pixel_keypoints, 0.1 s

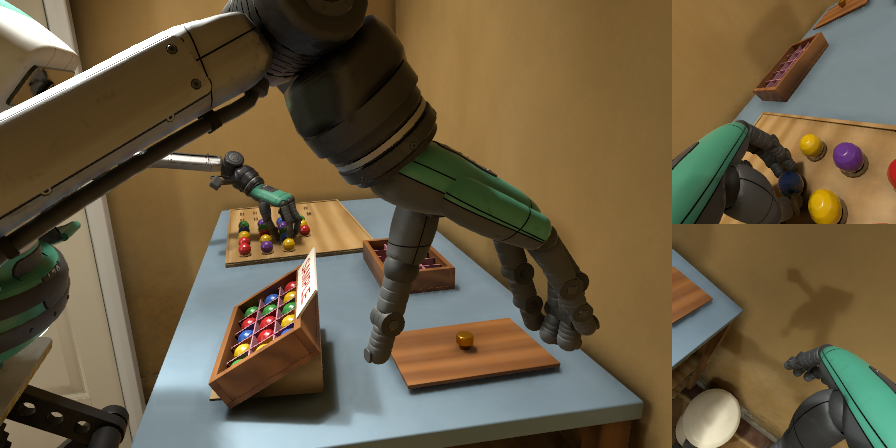R 85 72 317, 5 96 28, 97 -11 21, 96, tips 15 -12 123, 21 106 124, 4 106 125, -13 107 122, -28 104 102. L -127 26 1180, 26 95 18, -87 16 46, 23, tips 15 -27 125, 24 -64 126, 7 -66 126, -10 -40 66, -21 -39 59. Base. Camera 377, -5 -96 -28

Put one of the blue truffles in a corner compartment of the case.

R629390500i500500500r500500500 L434444500444514497452512503t500492498i499504499m500504498r500500497l500500498 B500500500
